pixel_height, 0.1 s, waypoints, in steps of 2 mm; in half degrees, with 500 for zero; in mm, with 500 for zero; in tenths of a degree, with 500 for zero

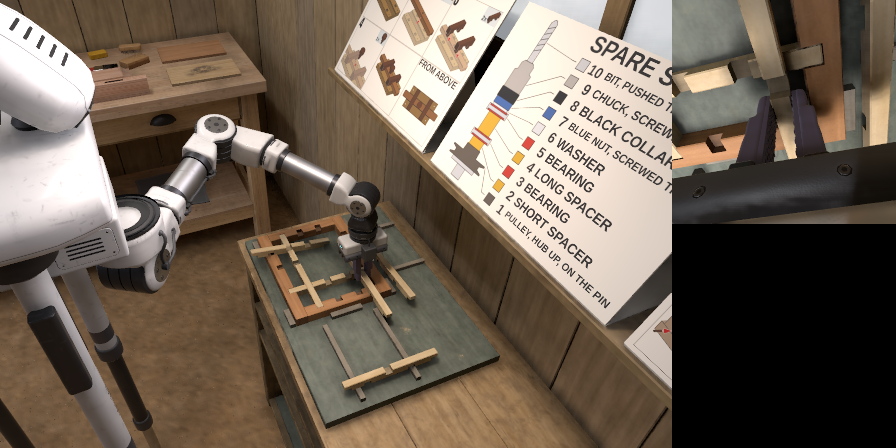R 63 924 943, 2 100 -4, 92 0 39, 16. Base. Camera 1770, 0 63 78, 100 0 0

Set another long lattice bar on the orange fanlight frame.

R361273422500500501511 B500500500
